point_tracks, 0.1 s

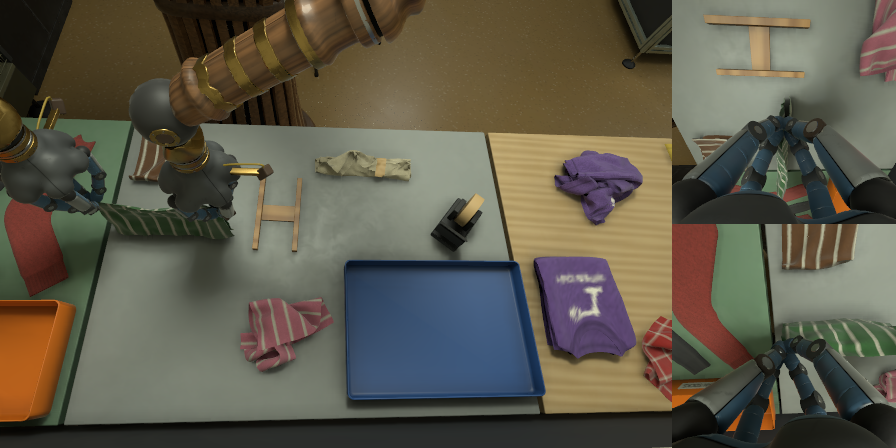R -485 -47 700, -6 38 92, 68 69 -24, 0, tips 0 -7 182, 12 -1 180, -2 11 180, -11 1 181. L -235 -33 714, -7 38 92, 71 67 -22, 0, tips 0 8 180, 9 -1 182, 1 -11 180, -11 1 179. Base. Camera 800, 7 -37 -93
0: (44.5, 167.0, 0.589)
1: (84.2, 195.6, 0.702)
2: (89.5, 202.5, 0.698)
3: (0.000, -0.007, 0.182)
4: (0.012, -0.001, 0.180)
5: (-0.002, 0.011, 0.180)
6: (-0.011, 0.001, 0.181)
10: (200.5, 176.4, 0.603)
11: (220.4, 209.7, 0.711)
12: (213.9, 203.1, 0.716)
13: (0.000, 0.008, 0.180)
14: (0.009, -0.001, 0.182)
15: (0.001, -0.011, 0.180)
16: (-0.011, 0.001, 0.179)
base: (0.000, 0.000, 0.000)

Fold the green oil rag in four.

0: (40.9, 165.6, 0.580)
1: (81.7, 194.7, 0.693)
2: (87.3, 201.6, 0.688)
3: (0.000, 0.026, 0.162)
4: (-0.025, 0.000, 0.152)
5: (0.000, -0.027, 0.152)
6: (0.028, 0.000, 0.151)
10: (199.7, 172.7, 0.595)
11: (220.0, 206.7, 0.703)
12: (213.4, 200.1, 0.708)
13: (0.000, -0.019, 0.161)
14: (-0.031, 0.000, 0.151)
15: (0.000, 0.025, 0.152)
16: (0.025, 0.000, 0.153)
